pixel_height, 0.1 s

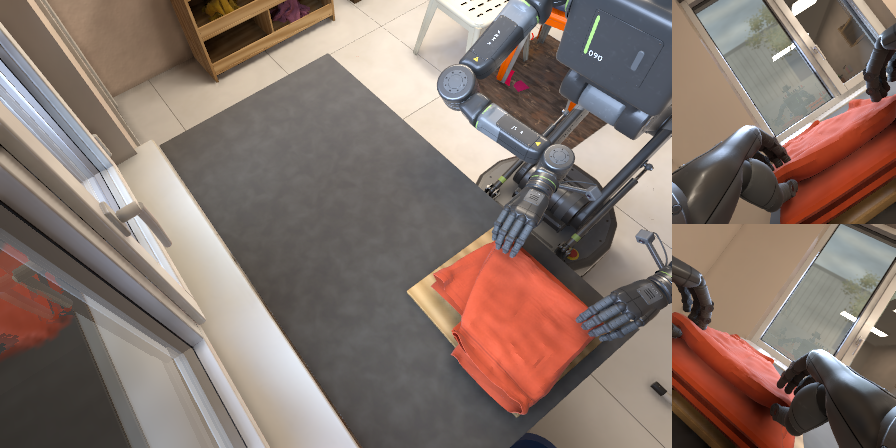R 325 936 467, -37 73 -57, -48 -68 -56, 22, tips 16 28 124, 21 65 126, 4 65 125, -13 68 123, -29 68 110. L 441 938 301, -64 73 -24, 65 68 35, 23, tips 16 -28 124, 20 -65 126, 4 -65 125, -13 -66 122, -29 -68 110. Base. Camera 1009, -7 86 51, 100 8 0

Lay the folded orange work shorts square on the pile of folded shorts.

R513248073500500500513t499495500i500507500m500506500r500504499l501505499 L586318071500500500513t499506500i501493499m500493500r501495500l501495499 B500500500
